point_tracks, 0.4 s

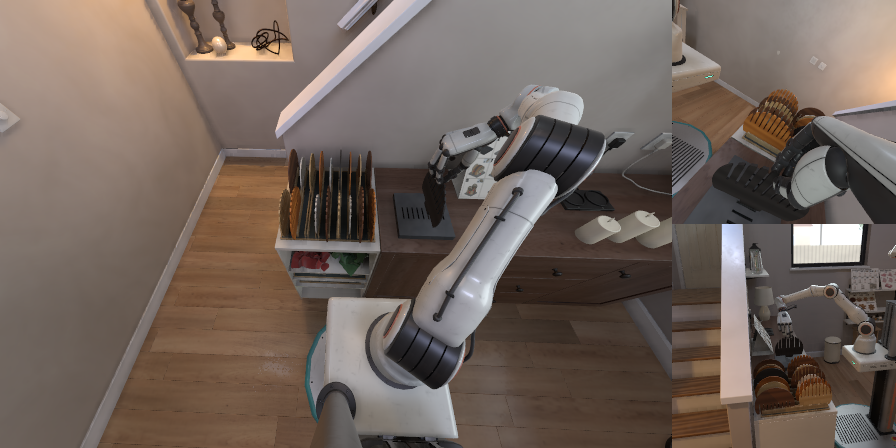R 374 -161 787, -8 61 79, -99 -10 -3, 0, tips 21 55 176, 34 76 178, 9 77 178, -14 61 79, -31 60 72. Base. Camera 811, 0 -54 -84
0: (459.4, 147.3, 0.692)
1: (444.3, 177.5, 0.787)
2: (438.7, 176.9, 0.786)
3: (0.021, 0.055, 0.176)
4: (0.034, 0.076, 0.178)
5: (0.009, 0.077, 0.178)
6: (-0.014, 0.061, 0.079)
7: (-0.031, 0.060, 0.072)
base: (0.000, 0.000, 0.000)

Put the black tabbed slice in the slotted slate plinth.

0: (457.8, 153.1, 0.709)
1: (442.2, 182.0, 0.803)
2: (436.6, 181.1, 0.803)
3: (0.022, 0.067, 0.172)
4: (0.033, 0.070, 0.176)
5: (0.009, 0.072, 0.175)
6: (-0.015, 0.060, 0.080)
